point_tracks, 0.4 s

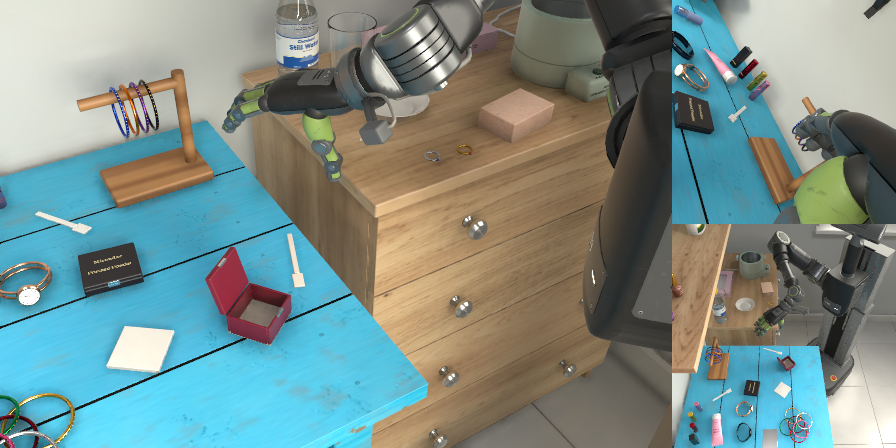R -64 -86 805, -23 65 73, -90 -43 10, 83, tips 16 -18 107, 25 115 100, 7 117 105, -12 117 100, -32 109 82. Camera 614, 0 -77 -64
0: (299.6, 65.6, 0.718)
1: (319.8, 168.0, 0.799)
2: (241.1, 130.9, 0.810)
3: (0.016, -0.018, 0.107)
4: (0.025, 0.115, 0.100)
5: (0.007, 0.117, 0.105)
6: (-0.012, 0.117, 0.100)
7: (-0.032, 0.109, 0.082)

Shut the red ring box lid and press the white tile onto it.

0: (324.1, 160.1, 0.673)
1: (318.6, 250.9, 0.765)
2: (246.6, 191.9, 0.766)
4: (0.025, 0.116, 0.101)
7: (-0.033, 0.110, 0.081)
